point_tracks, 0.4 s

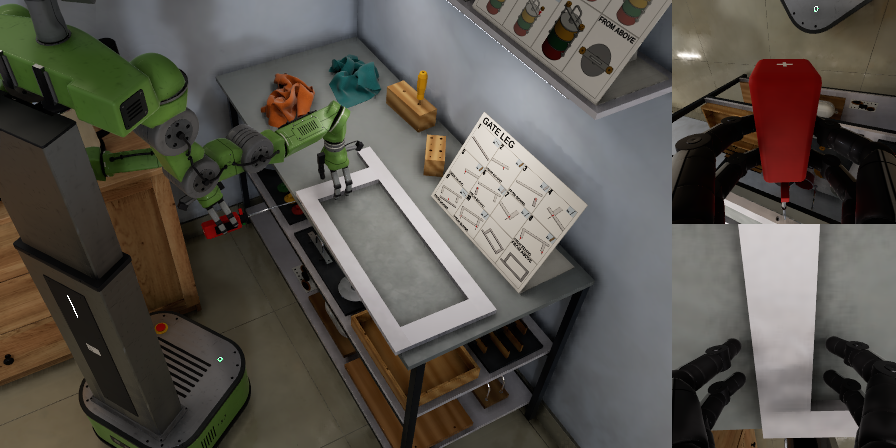R -4 -122 2081, 0 68 73, 42 66 -62, 79, tips 19 -48 147, 18 47 147, -18 48 147, -18 -48 146. L -316 -1 1994, 40 75 53, -38 -39 84, 34, tips 20 25 144, 18 -26 144, -18 -24 144, -18 26 145. Base. Camera 1463, -1 -68 -73
0: (333.6, 152.7, 1.993)
1: (327.0, 172.7, 2.111)
2: (340.8, 193.0, 2.050)
3: (0.019, -0.048, 0.147)
4: (0.018, 0.047, 0.147)
5: (-0.018, 0.048, 0.147)
6: (-0.018, -0.048, 0.146)
10: (205.8, 190.6, 1.930)
11: (224.1, 218.9, 2.016)
12: (228.7, 226.2, 1.971)
13: (0.020, 0.025, 0.144)
14: (0.018, -0.026, 0.144)
15: (-0.018, -0.024, 0.144)
16: (-0.018, 0.026, 0.145)
base: (0.000, 0.000, 0.000)

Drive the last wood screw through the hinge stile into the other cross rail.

0: (333.1, 155.4, 2.000)
1: (326.7, 175.0, 2.119)
2: (340.5, 195.5, 2.057)
3: (0.018, -0.048, 0.147)
4: (0.018, 0.048, 0.147)
5: (-0.018, 0.048, 0.146)
10: (205.7, 190.6, 1.929)
11: (224.7, 219.8, 2.009)
12: (228.1, 225.1, 1.976)
13: (0.019, -0.020, 0.116)
14: (0.017, 0.032, 0.097)
15: (-0.019, 0.033, 0.097)
16: (-0.019, -0.033, 0.100)
